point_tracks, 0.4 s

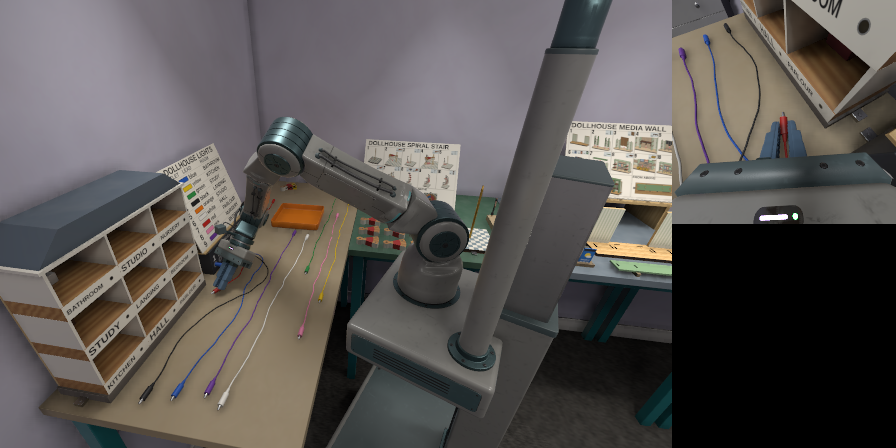R -334 174 902, -40 90 -16, -83 -29 48, 11. Base. Camera 1426, 2 -87 -49
0: (238.0, 245.2, 0.920)
1: (222.7, 285.3, 0.894)
2: (215.8, 281.3, 0.909)
base: (0.000, 0.000, 0.000)

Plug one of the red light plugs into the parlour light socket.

0: (252.2, 240.8, 0.887)
1: (230.0, 278.4, 0.875)
2: (227.0, 274.9, 0.889)
